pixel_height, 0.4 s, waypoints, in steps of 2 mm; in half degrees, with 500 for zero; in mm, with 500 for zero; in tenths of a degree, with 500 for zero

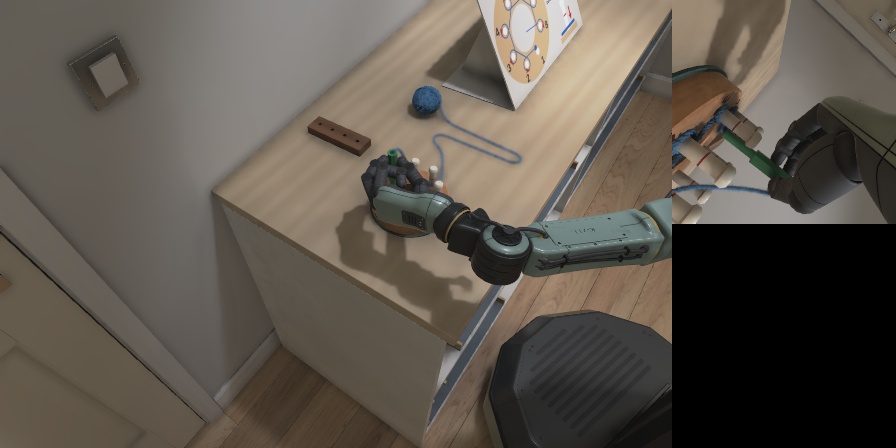R 48 611 603, -7 0 100, -99 9 -7, 12, tips 20 40 148, 31 72 149, 8 70 150, -13 51 68. Base. Camera 1539, -7 79 61, 100 9 0

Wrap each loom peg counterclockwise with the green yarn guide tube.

R404156461500500500488t502518494i499493498m499491496r500499500
